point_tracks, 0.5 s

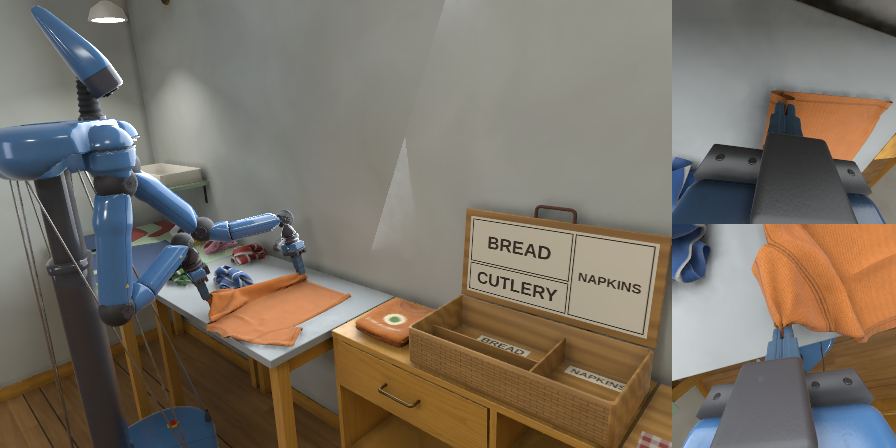R -472 256 1729, 21 85 48, 56 30 -77, 3. L -144 191 1944, 28 95 15, 66 -8 -75, 4. Base. Camera 1547, -7 -96 -27
0: (192.3, 267.2, 1.672)
1: (203.1, 292.7, 1.738)
2: (205.3, 295.3, 1.720)
10: (290.8, 242.2, 1.926)
11: (301.4, 270.0, 1.936)
12: (297.9, 270.0, 1.953)
base: (0.000, 0.000, 0.000)

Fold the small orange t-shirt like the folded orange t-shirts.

0: (192.2, 267.3, 1.672)
1: (203.0, 292.8, 1.738)
2: (205.1, 295.3, 1.721)
10: (290.9, 242.3, 1.926)
11: (301.2, 270.1, 1.937)
12: (298.2, 270.1, 1.952)
